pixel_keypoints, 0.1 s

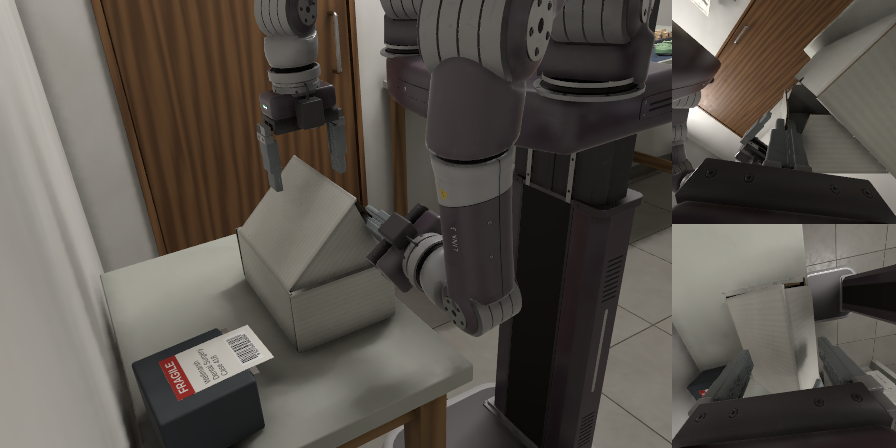R -41 -76 802, 10 88 47, 88 -30 37, 91. L 49 -6 752, -46 -37 81, -70 71 -7, 2. Base. Camera 1346, -8 -88 -46

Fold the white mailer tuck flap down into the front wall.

R463330517441462516505432513 L586546500528502499541481500 B500500500
